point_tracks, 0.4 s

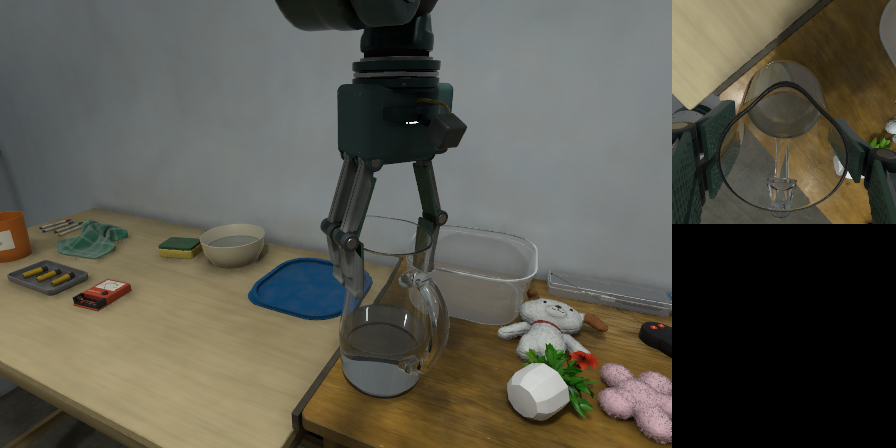R 65 49 478, 1 94 35, 90 -16 40, 99. Camera 1297, -1 -93 -36
0: (390.8, 167.1, 0.435)
1: (344.3, 272.7, 0.454)
2: (425.9, 253.2, 0.501)

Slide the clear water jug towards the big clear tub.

0: (397.4, 161.9, 0.439)
1: (356.3, 259.8, 0.475)
2: (429.0, 254.3, 0.487)
